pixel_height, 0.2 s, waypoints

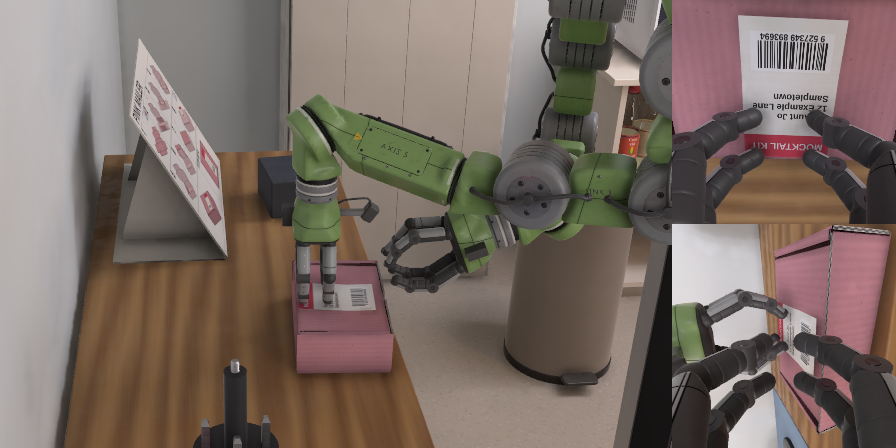R 114 753 1383, -93 37 -6, 37 93 2, 15, tips 18 -16 147, 18 16 147, -18 16 147, -18 -15 147. L -6 786 1367, 0 100 0, 7 0 -100, 34, tips 18 25 146, 18 -25 147, -18 -24 146, -18 24 146. Base. Camera 866, 1 45 90, 100 -3 0

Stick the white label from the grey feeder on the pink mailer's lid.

R394264113500500500501t500500500i500500500m500500500r500500500 L313286079500500499501t500500500i500500500m500494502r500504502 B500500500
